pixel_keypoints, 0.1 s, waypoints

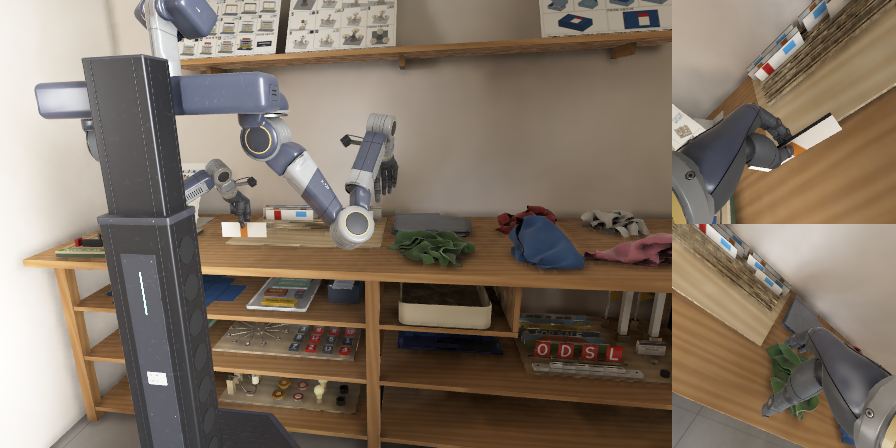R 132 -90 1286, 3 97 26, 17 -26 95, 96, tips 15 -12 123, 21 106 124, 4 106 125, -13 107 122, -28 104 102. L -335 0 1525, 4 96 27, -21 27 -94, 1, tips 15 -39 124, 23 -55 126, 8 -55 125, -10 -42 56, -22 -42 51. Base. Camera 477, -3 -96 -26

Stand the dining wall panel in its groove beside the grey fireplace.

R542396500540460500543449500 L403437493406486498408485491t502481492i498509497m498510496r500500500l500500500 B500499500
